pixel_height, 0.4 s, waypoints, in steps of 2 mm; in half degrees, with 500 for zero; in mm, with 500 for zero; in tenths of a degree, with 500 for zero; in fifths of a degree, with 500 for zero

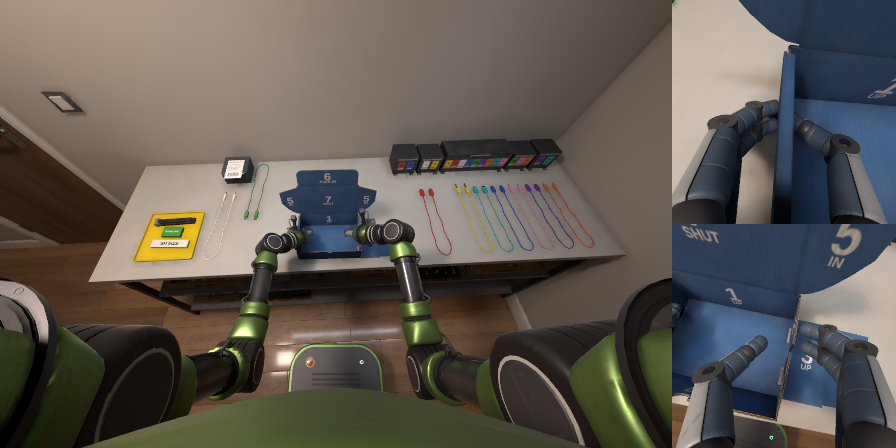R 84 780 474, -13 74 66, 95 -10 30, 36, tips 0 -27 146, 12 26 146, -12 26 147. L -146 863 507, 0 72 70, 100 -1 1, 4, tips 0 9 143, 12 -12 146, -12 -12 147. Base. Head 0 58. Camera 1696, 0 85 53, 100 0 0

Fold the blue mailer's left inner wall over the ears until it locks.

R360223451504527512499t500501500i500500500m500499500 L300229416500500500497t500485493i500511496m500515492 B500500500 E501500
